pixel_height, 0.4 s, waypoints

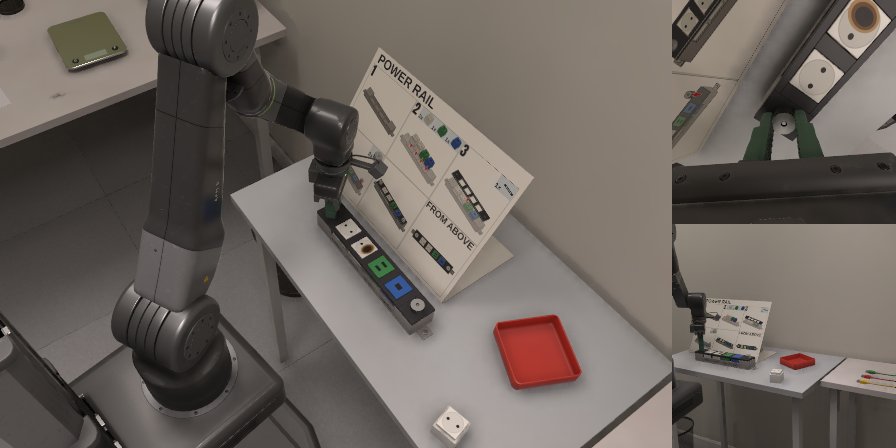R -2 944 764, 0 100 0, -26 0 -97, 22. Camera 1005, 0 80 61, 100 0 0

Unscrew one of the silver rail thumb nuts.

R332206061500399500478
